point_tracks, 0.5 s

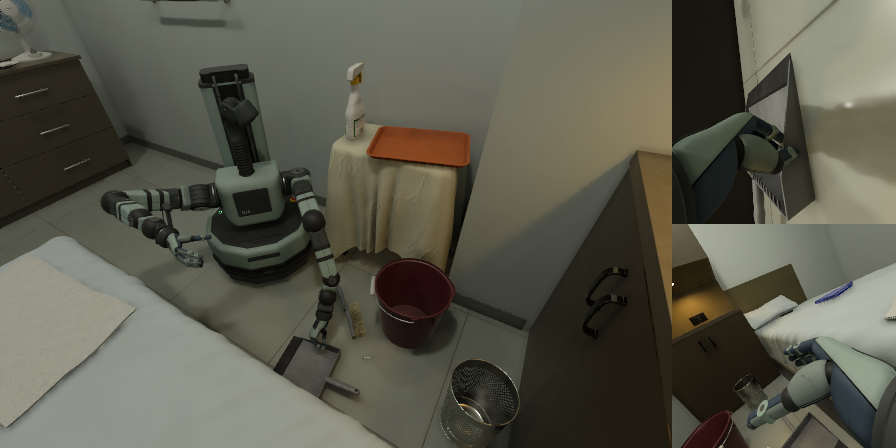R -387 69 933, 99 6 12, 7 58 -81, 81, tips 13 -10 103, 18 89 104, 3 90 105, -11 90 102. L -48 473 1251, 41 88 25, 86 -46 22, 0, tips 18 -37 103, 17 -47 106, 3 -39 103, -10 -37 100. Camera 1191, -5 -77 -64
0: (159.6, 244.8, 0.918)
1: (207.4, 236.1, 0.973)
2: (198.1, 258.3, 0.892)
3: (0.013, -0.010, 0.103)
4: (0.018, 0.089, 0.104)
5: (0.003, 0.090, 0.105)
6: (-0.011, 0.090, 0.102)
10: (309.7, 319.1, 1.220)
11: (325.0, 342.2, 1.253)
12: (320.5, 345.0, 1.249)
13: (0.018, -0.037, 0.103)
14: (0.017, -0.047, 0.106)
15: (0.003, -0.039, 0.103)
16: (-0.010, -0.037, 0.100)

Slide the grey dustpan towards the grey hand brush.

0: (159.5, 244.7, 0.918)
1: (207.3, 236.1, 0.973)
2: (198.1, 258.2, 0.892)
10: (305.9, 310.4, 1.251)
11: (316.4, 336.9, 1.271)
12: (311.6, 338.1, 1.272)
13: (0.016, -0.067, 0.083)
14: (0.016, -0.020, 0.091)
15: (0.004, -0.034, 0.100)
16: (-0.010, -0.036, 0.100)
